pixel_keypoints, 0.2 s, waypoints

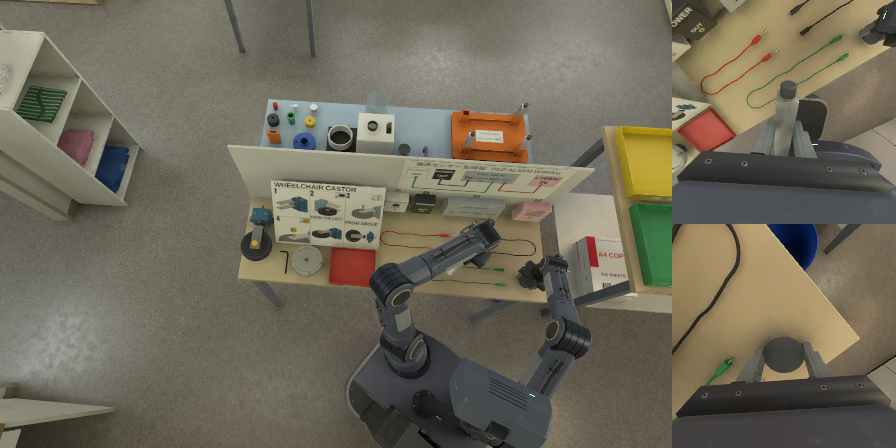R 739 225 1566, 1 36 93, 71 66 -26, 52. L 420 115 1329, 1 36 93, 75 61 -25, 24. Base. Camera 1570, -1 -36 -93

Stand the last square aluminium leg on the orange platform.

R703572490682576490694592492 L635534500627554502622547498
